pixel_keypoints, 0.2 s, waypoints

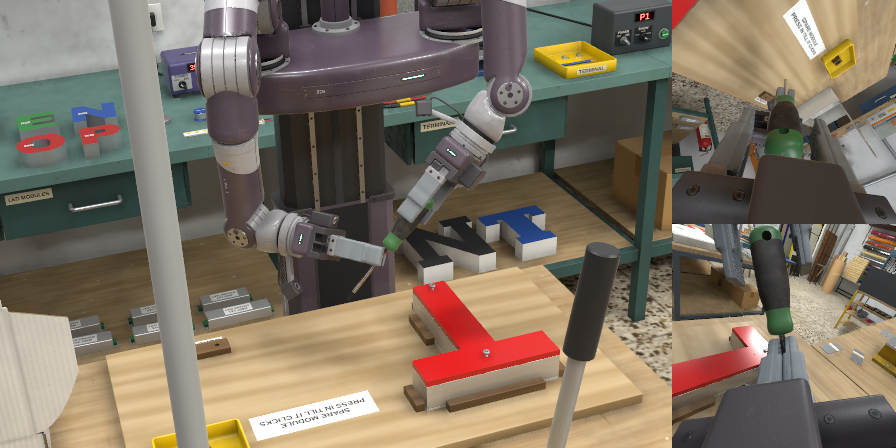R 61 48 1593, 91 21 -36, -35 -5 -93, 5. L 120 -18 1575, -60 78 19, -35 -4 -94, 59. Base. Camera 1854, -5 -89 -46

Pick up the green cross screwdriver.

R469520500541546499537545501 L622396501 B500500500
